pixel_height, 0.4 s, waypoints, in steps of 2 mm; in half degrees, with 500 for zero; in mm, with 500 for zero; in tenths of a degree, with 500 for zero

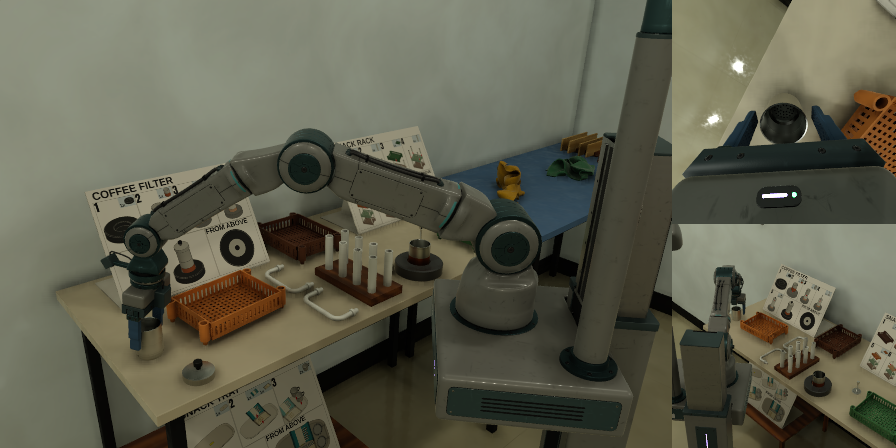R -387 662 1009, -13 99 2, 21 0 98, 78. Base. Camera 1494, 0 38 92, 100 -1 0

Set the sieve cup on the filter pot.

R146329419500500500468 B500500500
